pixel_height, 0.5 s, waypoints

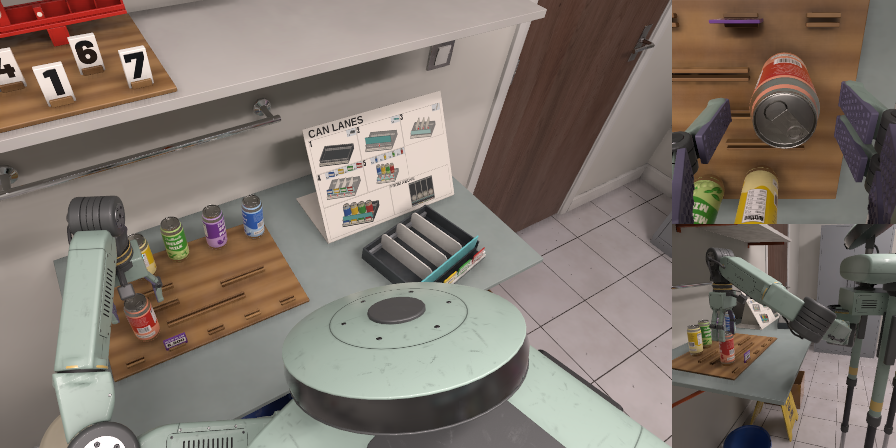R -363 821 555, 0 100 1, -88 0 -47, 77. Base. Camera 948, 3 72 69, 100 -4 0

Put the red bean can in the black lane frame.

R137308105500500500500 B500500500
